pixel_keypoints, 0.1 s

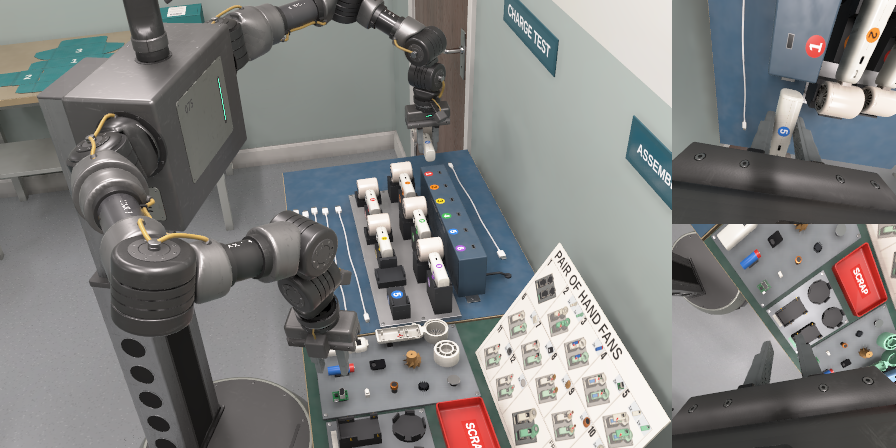R -6 238 1220, 16 74 65, 96 4 -27, 32. L 244 -205 1933, 9 80 60, -99 12 -1, 26. Base. Camera 1105, -8 -81 -58

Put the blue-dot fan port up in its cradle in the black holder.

R483640500 L584327468578390468591388468 B500500500
